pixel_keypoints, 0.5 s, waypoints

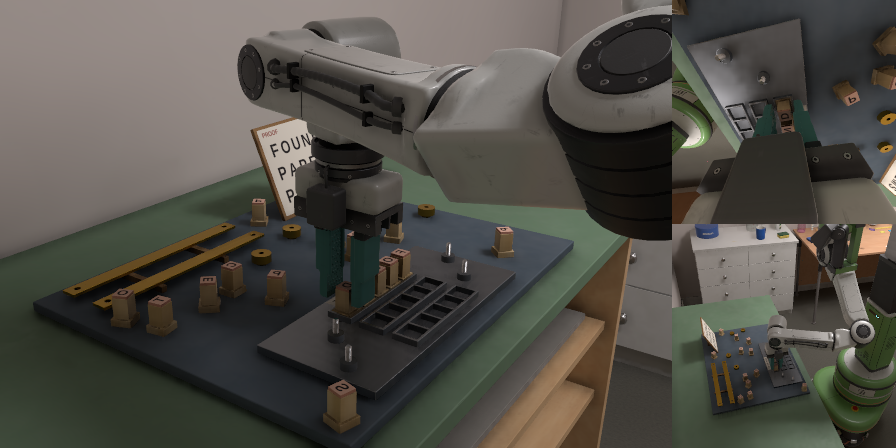R 11 63 744, 0 93 37, -81 -22 54, 28. Base. Camera 385, 0 -93 -36

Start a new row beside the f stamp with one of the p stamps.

R502332479520520477485501484 B500500500
